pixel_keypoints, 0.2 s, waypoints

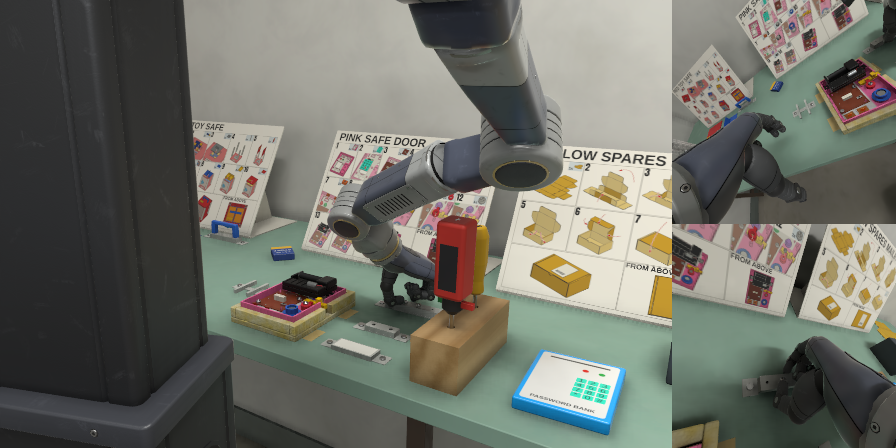R 127 144 1050, 1 90 43, 92 -17 35, 4, tips 17 33 106, 18 61 108, 6 43 74, -10 40 66, -22 39 59. L -279 39 992, 0 96 27, -42 25 -87, 90, tips 15 6 124, 23 -99 125, 6 -99 125, -10 -40 66, -21 -39 59. Base. Camera 428, -1 -96 -27

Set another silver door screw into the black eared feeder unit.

R573530500565621501575618499t500504501i500495500m500500500r500500500l500500500 L328428500t500501500m500500500r500500500l499500500 B500500500
